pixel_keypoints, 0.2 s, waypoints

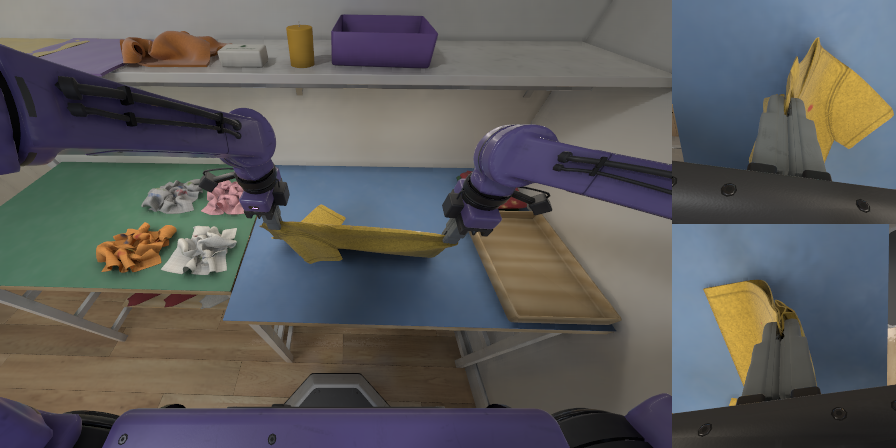R 247 26 483, 0 59 81, -10 81 -58, 4. L -139 -4 507, 0 59 81, 9 -80 59, 4. Base. Head 0 50. Camera 556, 0 -64 -77

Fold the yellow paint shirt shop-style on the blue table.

R655452383619502419622522410 L415434415434491431433501438 B500500500
